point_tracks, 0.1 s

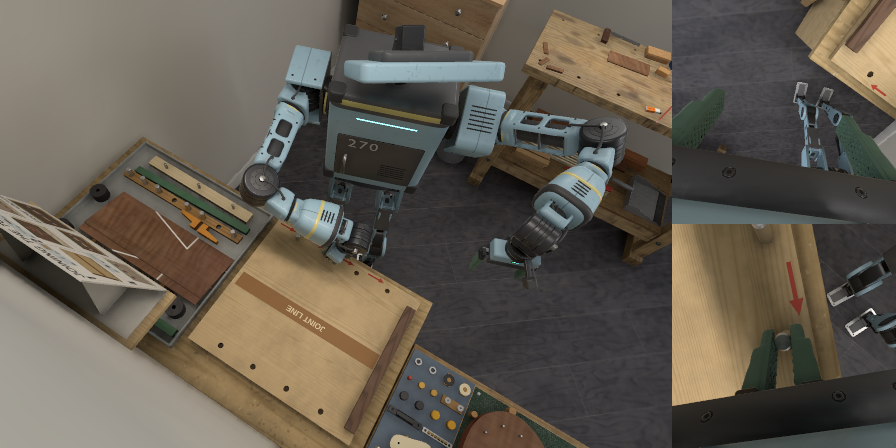R -27 86 1310, -44 23 87, 51 -73 45, 15. L 418 120 1054, -9 47 88, -98 -20 1, 110. Base. Camera 1267, 9 -47 -88
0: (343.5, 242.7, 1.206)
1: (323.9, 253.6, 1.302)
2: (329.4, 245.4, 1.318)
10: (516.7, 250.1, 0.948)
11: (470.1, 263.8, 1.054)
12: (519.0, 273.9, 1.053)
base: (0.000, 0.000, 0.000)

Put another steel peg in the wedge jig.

0: (343.2, 245.4, 1.219)
1: (324.8, 254.0, 1.319)
2: (328.0, 249.4, 1.328)
10: (517.0, 250.2, 0.948)
11: (470.4, 263.9, 1.055)
12: (519.3, 274.0, 1.053)
